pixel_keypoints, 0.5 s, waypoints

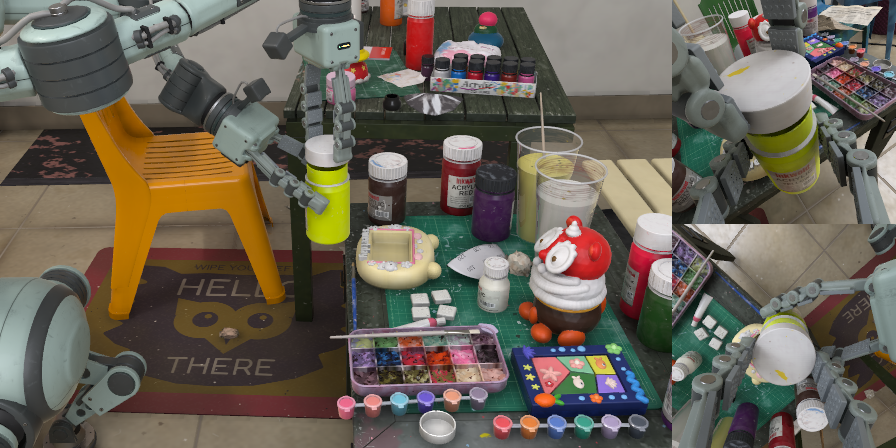R -11 -113 1025, 1 86 50, -53 -42 74, 59. L -14 -48 1063, 81 59 -6, -39 46 -79, 60. Camera 631, -1 -87 -50

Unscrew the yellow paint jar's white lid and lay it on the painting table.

R491234494503382495484353493 L419370500479462503499429496
